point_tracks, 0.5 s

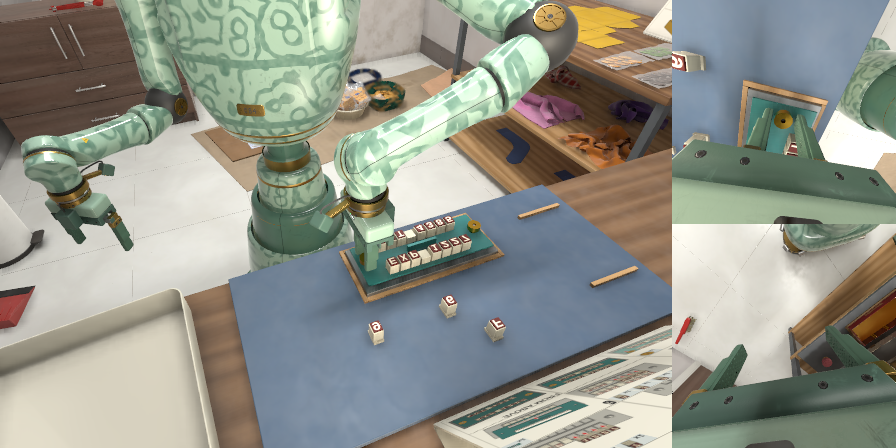R -504 36 850, 5 73 69, 97 11 -19, 110. L 53 57 706, 5 72 69, -36 -63 69, 31. Base. Camera 585, -5 -73 -69
0: (73.9, 197.0, 0.768)
1: (76.6, 236.2, 0.863)
2: (128.3, 243.4, 0.838)
10: (365.0, 204.4, 0.623)
11: (358.9, 245.1, 0.724)
12: (370.7, 264.8, 0.688)
base: (0.000, 0.000, 0.000)

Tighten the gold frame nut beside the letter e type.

0: (73.9, 196.8, 0.768)
1: (76.6, 236.0, 0.863)
2: (128.3, 243.2, 0.838)
10: (364.7, 204.2, 0.625)
11: (350.2, 254.4, 0.709)
12: (378.8, 254.9, 0.705)
